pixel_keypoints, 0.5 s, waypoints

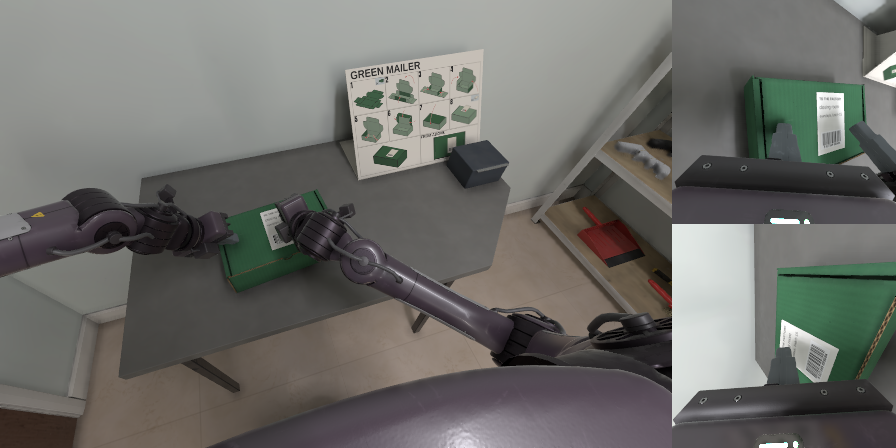R -114 -17 677, -44 -18 88, 37 86 36, 0. L -234 33 676, 30 12 94, 87 -43 -22, 0. Base. Head -17 53. Camera 650, 0 -60 -80

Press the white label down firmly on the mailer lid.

R465454591444459580451472577 L356515506400519504390526506 B500500500
